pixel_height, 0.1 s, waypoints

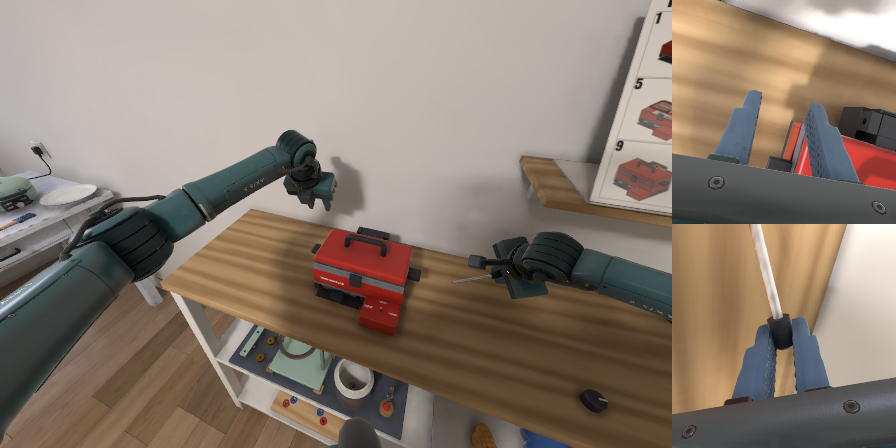R 377 434 406, 21 80 56, -13 -55 83, 14. L -44 347 572, 15 87 48, 96 -2 -28, 36. Base. Head 4 36. Camera 523, 0 58 81, 100 0 0

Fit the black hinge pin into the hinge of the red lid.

R471264092502523522486 L318204176500501501500 B500500500 E500501
